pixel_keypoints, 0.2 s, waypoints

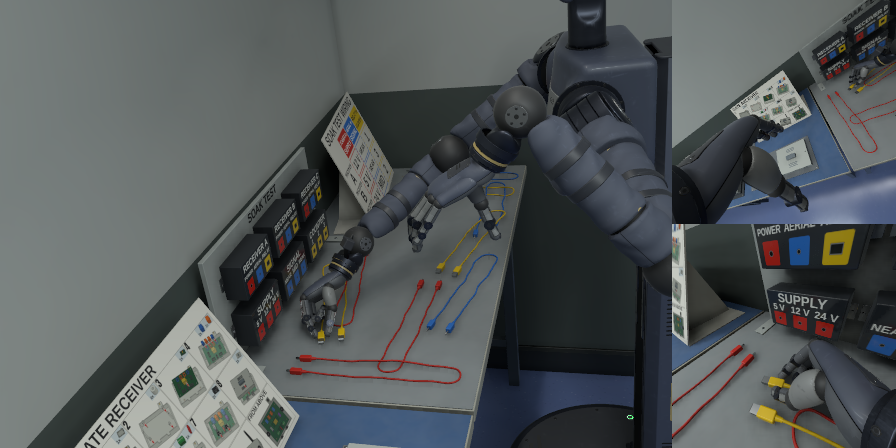R -34 236 1714, 10 95 -28, -99 12 7, 4, tips 17 32 125, 16 59 126, 7 43 75, -10 40 66, -21 39 60. L 186 18 1204, 15 89 43, 98 -8 -18, 96, tips 15 12 123, 21 -106 124, 4 -106 125, -13 -107 122, -28 -104 102. Base. Camera 953, -15 -89 -43

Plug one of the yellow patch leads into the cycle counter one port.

R478581500488659500480661500t500517494i502485494m500500498r500500498l500500498 L611410499 B500500500
